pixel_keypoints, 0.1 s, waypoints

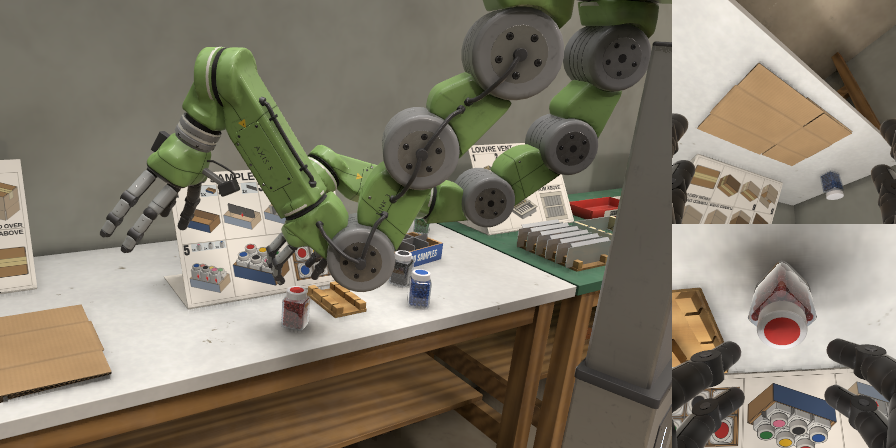R -83 95 1250, -23 76 61, -89 9 -45, 58, tips 18 -37 147, 18 37 146, -18 38 146, -18 -38 146. L -277 2 901, -52 80 31, -27 20 -94, 126, tips 18 74 147, 18 -74 147, -18 -74 147, -18 74 147. Base. Camera 594, 7 -95 -30

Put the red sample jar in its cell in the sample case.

R471508508473570506443577506t500504499i500493499m500493499r500507499 L349401499284517499339487499 B500500500
